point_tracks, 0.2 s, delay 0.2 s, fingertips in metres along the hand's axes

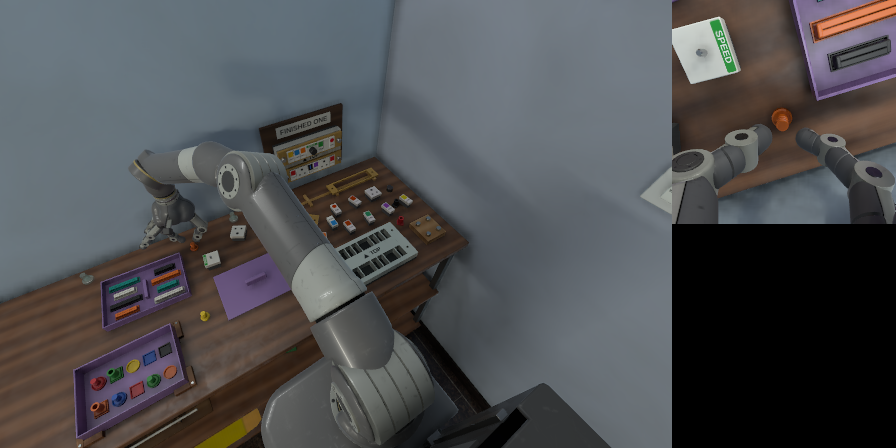R -481 43 987, -4 65 76, -99 8 -13, 22, tips 0 -24 176, 30 124 157, 0 22 178, -30 124 157. Base. Camera 843, 0 -64 -76
0: (173.8, 211.0, 0.896)
1: (193.9, 235.6, 0.989)
2: (180.3, 236.7, 0.984)
3 thumb: (0.000, -0.024, 0.176)
4 index: (0.030, 0.124, 0.157)
5 middle: (0.000, 0.022, 0.178)
6 ring: (-0.030, 0.124, 0.157)
base: (0.000, 0.000, 0.000)

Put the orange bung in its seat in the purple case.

0: (174.6, 212.6, 0.900)
1: (194.4, 236.9, 0.994)
2: (180.8, 238.0, 0.989)
